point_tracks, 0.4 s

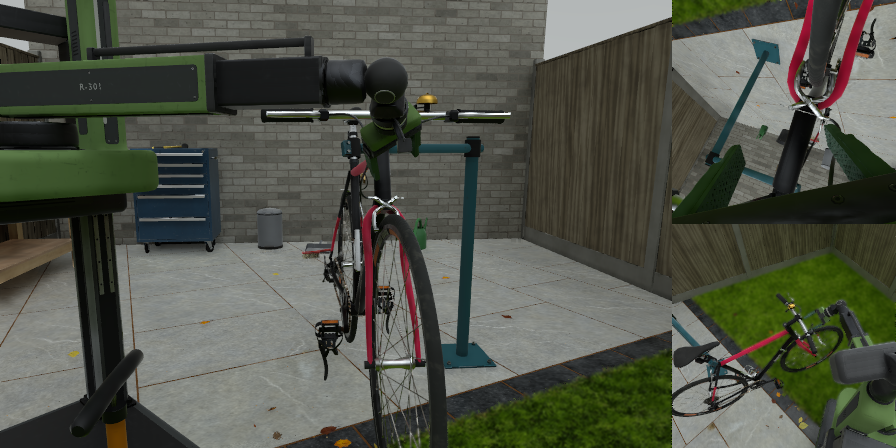R 127 -135 974, 17 40 90, -85 52 -7, 88. Camera 993, 0 -99 -17
0: (390.0, 128.3, 0.866)
1: (414.5, 148.1, 0.978)
2: (372.4, 173.6, 0.971)

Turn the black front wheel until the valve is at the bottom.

0: (389.3, 153.4, 0.875)
1: (413.6, 170.3, 0.986)
2: (371.9, 195.7, 0.979)
